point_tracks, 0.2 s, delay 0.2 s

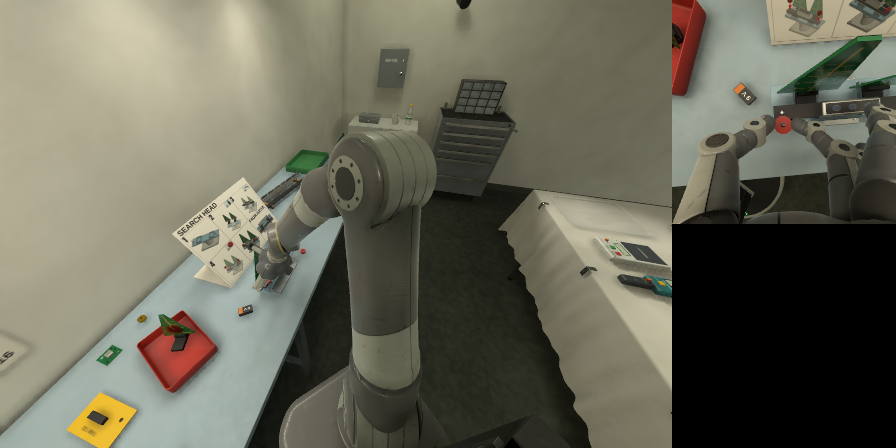R -246 194 802, -38 58 72, 41 -59 69, 20, tips 0 -24 176, 30 109 168, 0 20 178, -30 114 166. Camera 793, 0 -76 -65
0: (272.5, 262.2, 0.715)
1: (262.8, 281.6, 0.788)
2: (269.8, 273.1, 0.816)
3: (0.000, -0.024, 0.176)
4: (0.030, 0.109, 0.168)
5: (0.000, 0.020, 0.178)
6: (-0.030, 0.114, 0.166)

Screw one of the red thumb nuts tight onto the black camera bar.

0: (268.3, 263.0, 0.726)
1: (260.6, 280.5, 0.804)
2: (264.9, 275.4, 0.821)
3: (0.000, -0.020, 0.175)
4: (0.030, 0.109, 0.169)
5: (0.000, 0.015, 0.176)
6: (-0.030, 0.115, 0.165)
